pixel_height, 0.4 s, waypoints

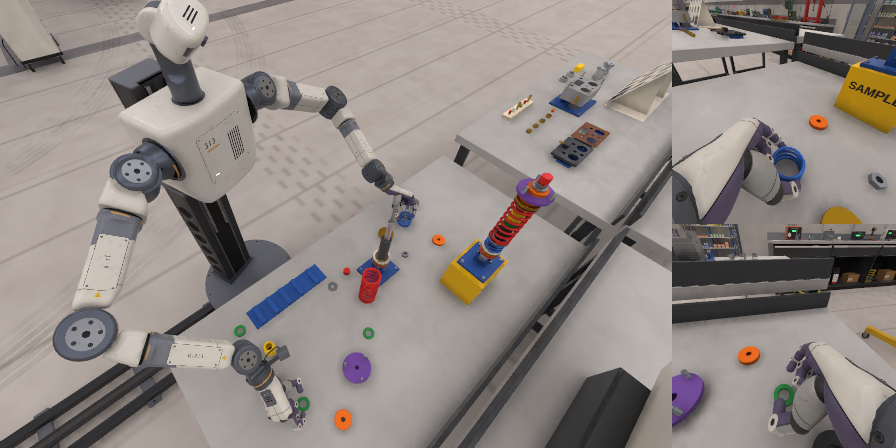R -62 954 117, 57 82 11, 19 0 -98, 27, tips 16 18 106, 16 76 108, 6 44 74, -10 40 66, -21 39 59. L 301 951 763, 17 77 -62, -96 0 -27, 32, tips 15 -14 124, 15 -77 125, 6 -44 64, -10 -41 58, -22 -41 52. Base. Camera 987, 2 80 60, 100 -3 0

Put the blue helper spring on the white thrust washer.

R303401032t500500500i500500500m500500500l500500500 L407201174500511500485t501493499i501507499m500500500r499500500l501501500 B500500500
